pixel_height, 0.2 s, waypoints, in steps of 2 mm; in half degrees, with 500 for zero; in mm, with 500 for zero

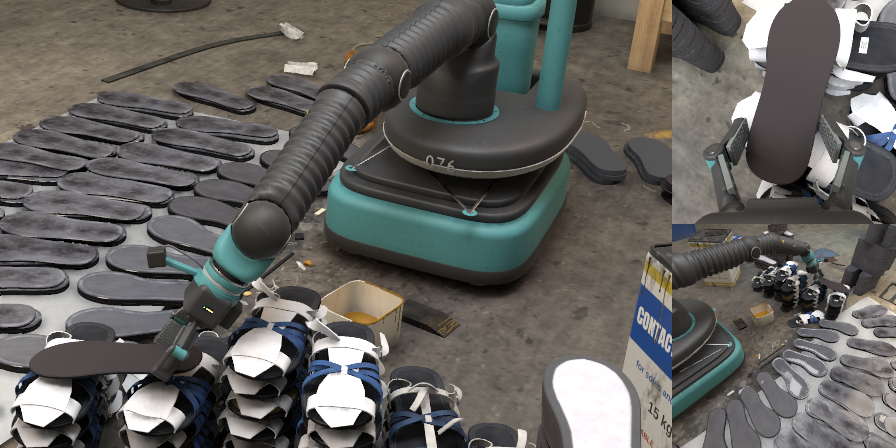R -188 873 1312, -56 82 -15, -11 11 99, 81. Camera 1044, 3 44 90, 100 -6 0

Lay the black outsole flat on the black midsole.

R162329103500500500481
